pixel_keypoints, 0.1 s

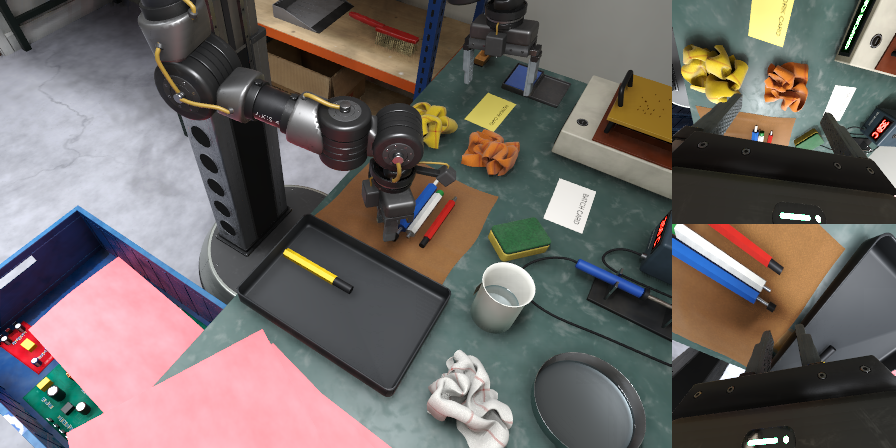R 89 3 843, 0 61 79, 20 78 -60, 32. L 319 -280 933, 14 68 72, 81 33 -48, 110. Base. Camera 741, 0 -61 -79

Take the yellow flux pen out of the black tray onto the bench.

R538442490533493492535528491 L666198500 B500500500
